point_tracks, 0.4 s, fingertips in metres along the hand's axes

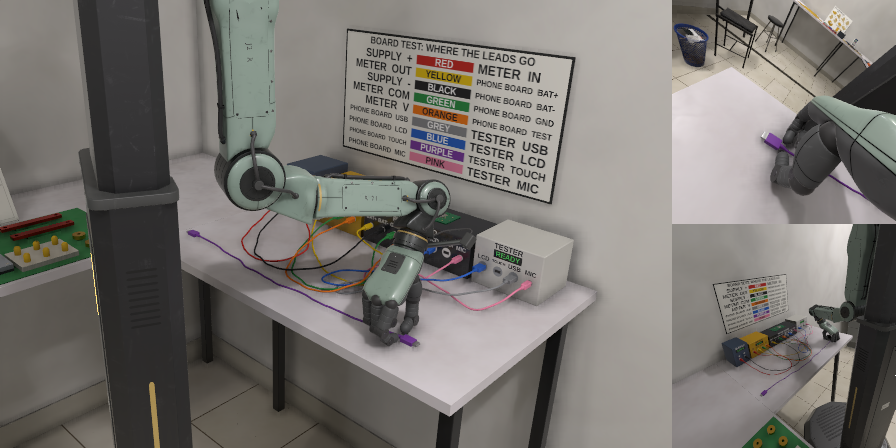R 112 209 1210, 4 93 36, -65 30 -70, 8, tips 22 36 129, 24 73 130, 8 53 89, -13 48 80. Base. Camera 643, 3 -93 -38
0: (395.6, 278.2, 1.166)
1: (400.8, 334.2, 1.219)
2: (391.9, 340.7, 1.200)
3 thumb: (0.022, 0.036, 0.129)
4 index: (0.024, 0.073, 0.130)
5 middle: (0.008, 0.053, 0.089)
6 ring: (-0.013, 0.048, 0.080)
base: (0.000, 0.000, 0.000)

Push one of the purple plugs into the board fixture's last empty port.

0: (396.0, 278.6, 1.167)
1: (400.0, 335.5, 1.217)
2: (393.6, 340.2, 1.203)
3 thumb: (0.023, 0.041, 0.129)
4 index: (0.025, 0.067, 0.131)
6 ring: (-0.013, 0.048, 0.079)
